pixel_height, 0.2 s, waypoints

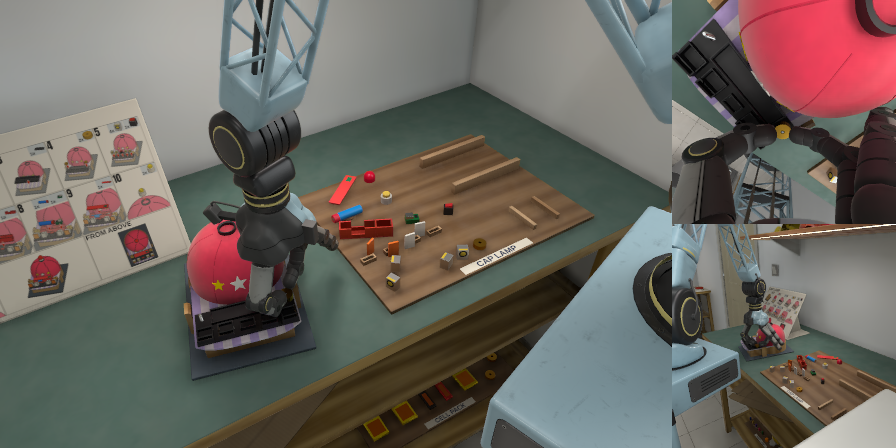R -115 589 546, 0 100 0, 37 0 93, 14, tips 0 -21 158, 30 115 165, 0 16 160, -30 118 163. Camera 656, -4 64 77, 100 6 0

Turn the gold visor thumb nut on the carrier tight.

R284292067500501500486t500508496i500504497m500490494r500498501
